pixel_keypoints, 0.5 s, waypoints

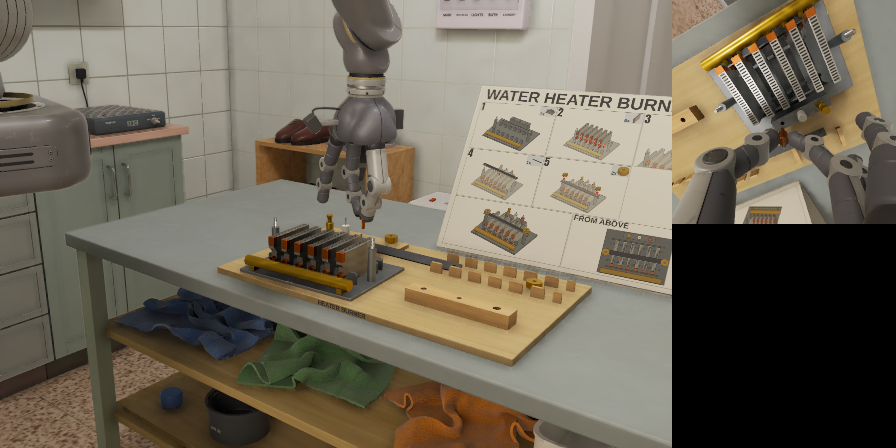R 43 -31 1081, -1 95 30, -40 -28 87, 7, tips 0 -17 176, 30 95 176, 0 14 178, -30 95 176. Base. Camera 389, 1 -96 -28

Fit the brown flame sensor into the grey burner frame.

R528392506528503511523498504t500509496i500500500m500486493r500500500 B500500500
